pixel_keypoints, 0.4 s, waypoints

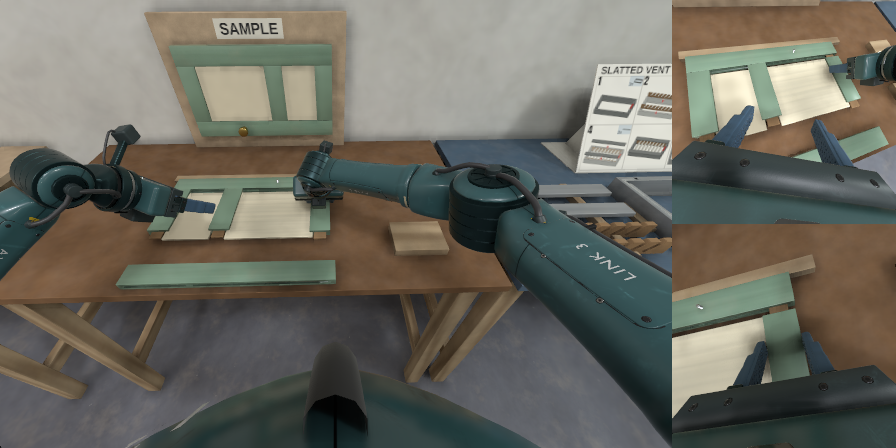R -42 -67 720, -3 15 99, 100 -2 3, 49. L -286 -45 538, 30 5 95, 90 30 -30, 81. Base. Head 0 45. Camera 487, 0 -71 -70

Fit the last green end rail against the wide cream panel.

R481435519472455516494454515 L293450502 B500500499
